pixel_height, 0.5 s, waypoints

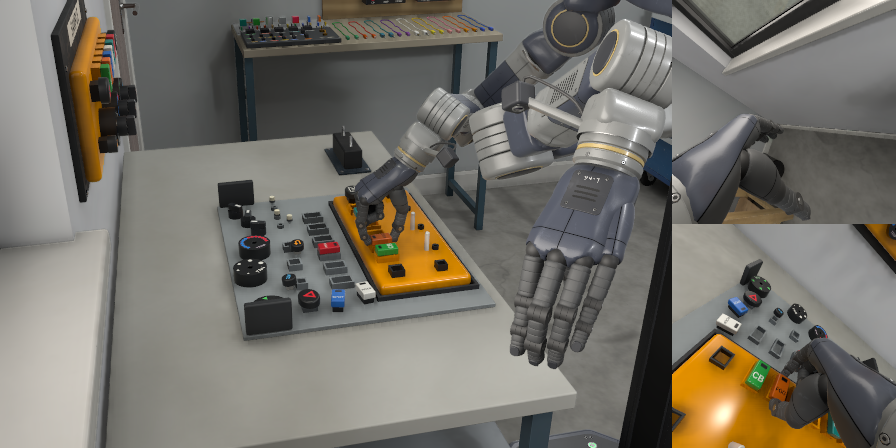R 68 620 1193, 1 100 -2, -97 0 -23, 19, tips 14 22 124, 15 66 125, 7 45 63, -10 43 56, -22 42 51. L 192 392 598, 0 100 0, 58 0 82, 96, tips 15 12 123, 21 -106 124, 4 -106 125, -13 -107 122, -28 -104 102. Base. Camera 673, 0 45 90, 100 1 0

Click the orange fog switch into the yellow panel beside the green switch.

R378234058500500500485t504532490i505471489m500500500r500500500l501499501 L549313282500500500500 B500500500
